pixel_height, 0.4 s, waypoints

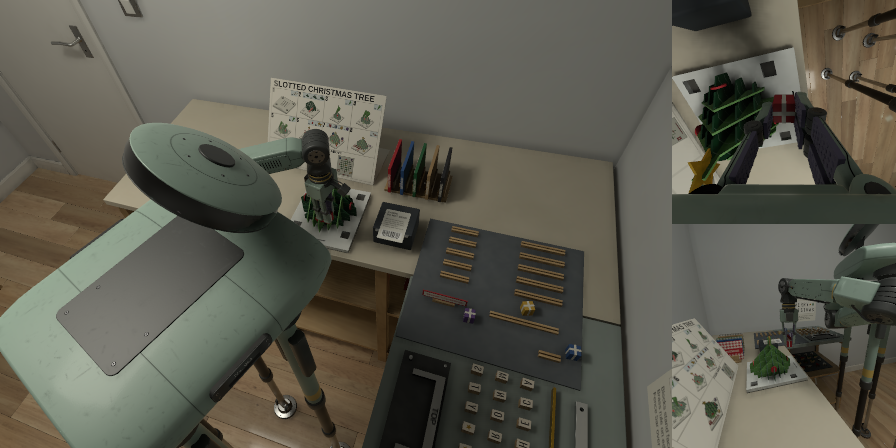R -110 956 828, 1 100 0, -52 0 -85, 25. Base. Camera 1097, -7 77 63, 100 9 0

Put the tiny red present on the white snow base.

R296208099500483501492 B500500500
